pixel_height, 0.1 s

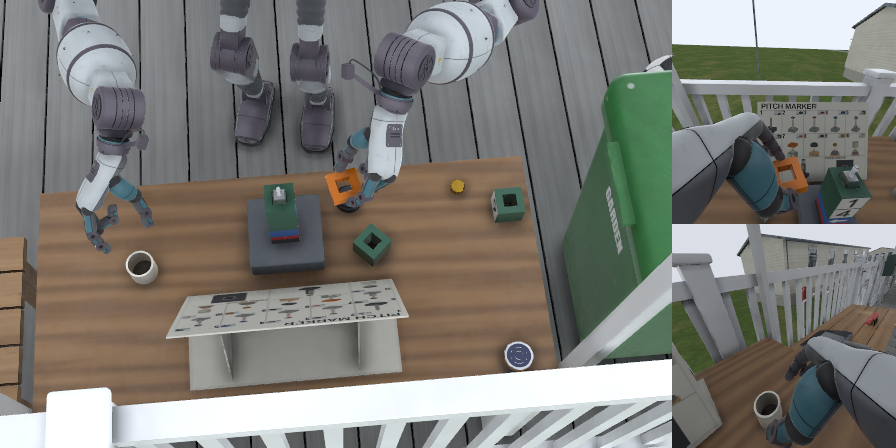R -429 1697 636, 34 81 -48, -82 0 -57, 48, tips 22 11 154, 21 105 154, 9 54 93. L 12 1541 674, -51 84 -16, -30 -1 95, 31, tips 22 -23 153, 22 -92 154, 9 -56 79. Camera 1804, -1 93 36, 100 1 0

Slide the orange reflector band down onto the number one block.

R124232107500500500500t500500499i500500500m500500500 L332179289499516502484t503472494i505529493m500500500
